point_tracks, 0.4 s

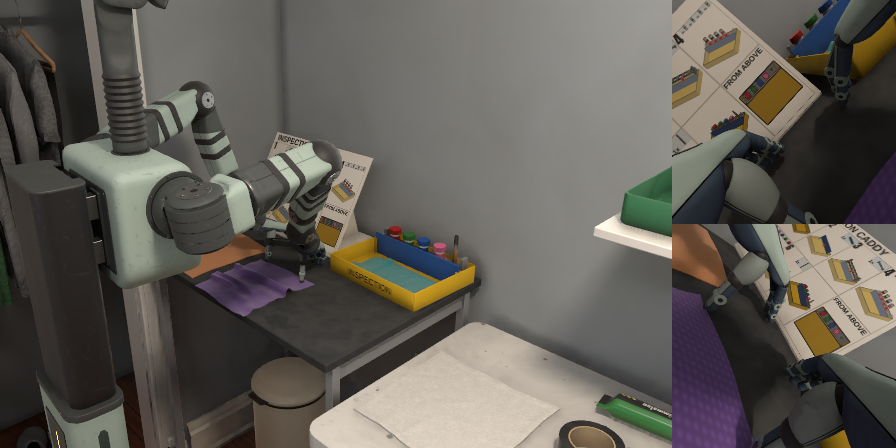R -73 120 1668, -4 87 50, 30 -46 83, 81, tips 13 -11 103, 18 89 104, 3 89 106, -11 90 102. L -152 78 1768, 17 92 37, -76 36 -55, 81, tips 13 11 103, 18 -88 105, 3 -89 106, -11 -90 102. Base. Camera 757, 0 -93 -38
0: (308.3, 229.3, 1.609)
1: (301.1, 278.4, 1.627)
2: (313.8, 258.6, 1.710)
3: (0.013, -0.011, 0.103)
4: (0.018, 0.089, 0.104)
5: (0.003, 0.089, 0.106)
6: (-0.011, 0.090, 0.102)
10: (272.3, 211.4, 1.724)
11: (266.4, 257.6, 1.741)
12: (295.1, 244.0, 1.796)
13: (0.013, 0.011, 0.103)
14: (0.018, -0.088, 0.105)
15: (0.003, -0.089, 0.106)
16: (-0.011, -0.090, 0.102)
base: (0.000, 0.000, 0.000)

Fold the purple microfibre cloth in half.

0: (310.1, 228.5, 1.615)
1: (303.0, 277.5, 1.633)
2: (315.6, 257.6, 1.717)
3: (0.012, -0.007, 0.104)
4: (0.018, 0.089, 0.105)
10: (274.5, 210.9, 1.730)
11: (268.7, 257.0, 1.747)
12: (297.2, 243.4, 1.802)
13: (0.013, 0.011, 0.104)
14: (0.018, -0.090, 0.105)
16: (-0.010, -0.090, 0.102)
